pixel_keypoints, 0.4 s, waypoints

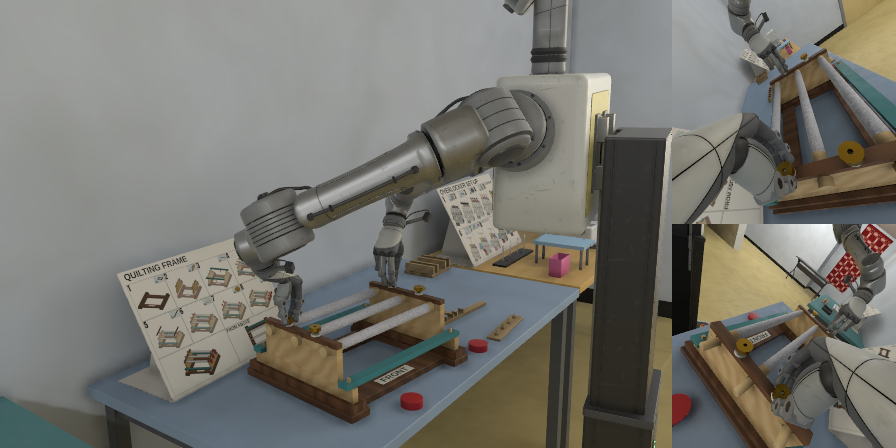R 156 155 1820, 5 97 23, -45 22 -86, 18, tips 16 33 134, 26 66 135, 7 69 135, -11 45 62. L -111 223 1560, 2 98 22, -45 21 -87, 17, tips 16 -32 134, 26 -64 135, 6 -67 134, -11 -45 63. Base. Camera 739, -3 -97 -22

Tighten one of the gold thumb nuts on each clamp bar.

R554519501556580496552584505t502530488i497487495m499485494r500501499 L450565501449639506456635496t502470488i497514494m500515493r500499498 B500500500
